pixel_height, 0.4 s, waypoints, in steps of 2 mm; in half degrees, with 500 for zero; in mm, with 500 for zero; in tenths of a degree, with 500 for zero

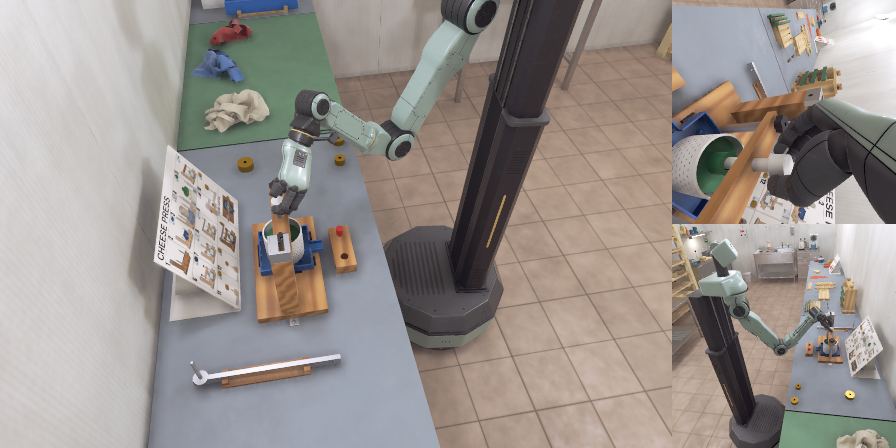R -172 881 846, -57 82 -9, 15 0 -99, 28, tips 20 32 148, 31 79 150, 8 78 149, -13 52 67. Base. Camera 1969, -2 75 66, 100 3 0

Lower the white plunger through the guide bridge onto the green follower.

R278202543500500500511t500494500i500507500m500508500r500499502
